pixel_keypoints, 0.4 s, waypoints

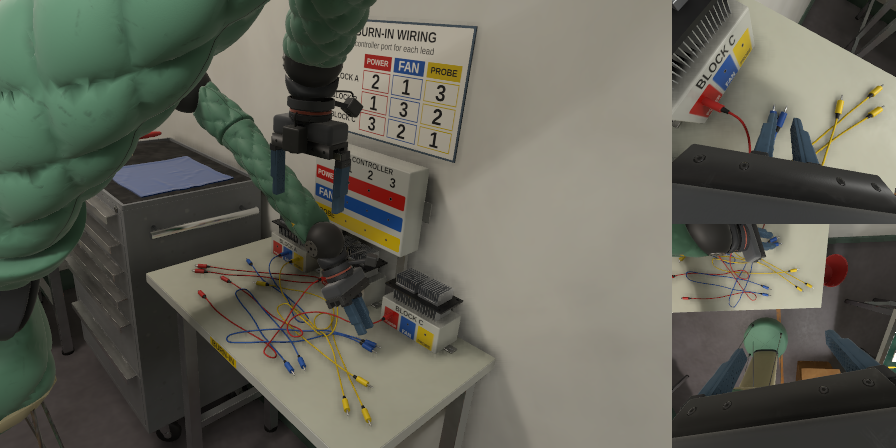R -46 -45 759, -6 92 39, 81 28 -52, 110. L 63 227 1066, 42 90 5, -54 29 -79, 20. Base. Camera 1476, 6 -92 -39

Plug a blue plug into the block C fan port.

R475344499441441500503473498 L503580502520659502529646502 B500500500
